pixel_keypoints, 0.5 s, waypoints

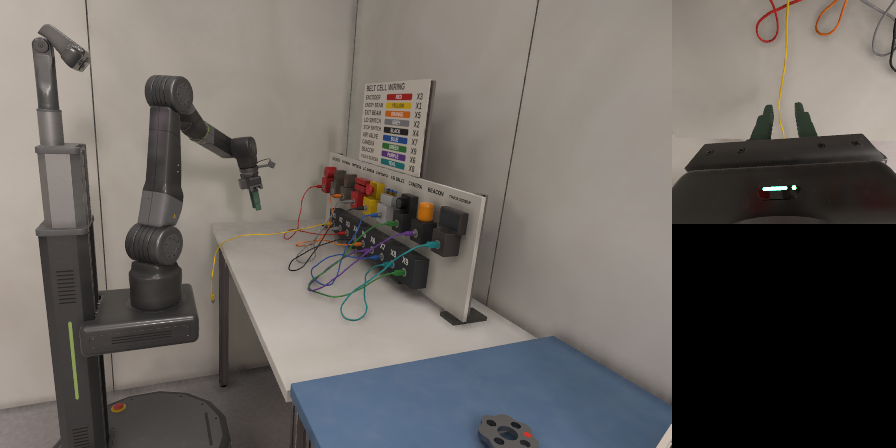R -302 -69 1614, 13 93 35, 46 25 -85, 30. Base. Camera 1328, 7 -97 -25

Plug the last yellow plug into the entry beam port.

R387447485386491479390497479 B500500500
